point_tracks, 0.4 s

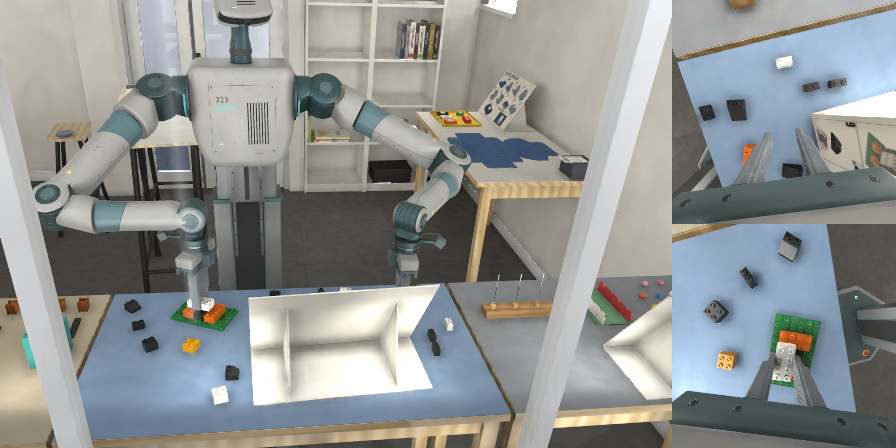R -366 208 1496, -3 89 45, 27 -43 86, 31. L 175 212 1505, -4 89 45, 4 46 -89, 44. Base. Camera 934, 3 -89 -45
0: (195.9, 261.9, 1.442)
1: (194.9, 305.2, 1.474)
2: (203.9, 294.9, 1.518)
10: (403.6, 263.3, 1.451)
11: (401.1, 308.0, 1.477)
12: (397.7, 294.4, 1.534)
base: (0.000, 0.000, 0.000)

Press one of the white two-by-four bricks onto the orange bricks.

0: (197.1, 262.9, 1.445)
1: (199.1, 302.9, 1.491)
2: (202.8, 298.8, 1.508)
10: (436.6, 277.7, 1.408)
11: (434.5, 323.6, 1.434)
12: (428.1, 309.1, 1.490)
